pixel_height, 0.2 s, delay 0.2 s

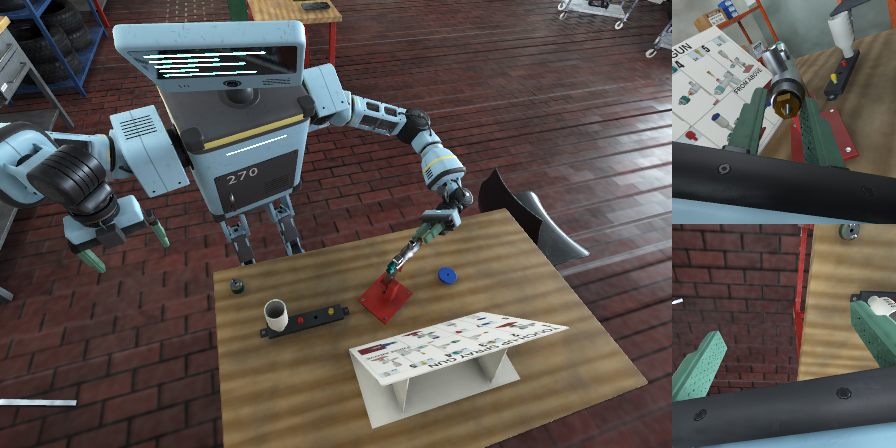R -390 552 357, 0 100 0, 85 0 52, 110. L 275 743 550, -69 0 -73, -56 64 53, 30. Base. Camera 907, 3 78 62, 100 -3 0

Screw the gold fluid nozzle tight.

R132252355500500500500 L420237161516500517499 B500500500
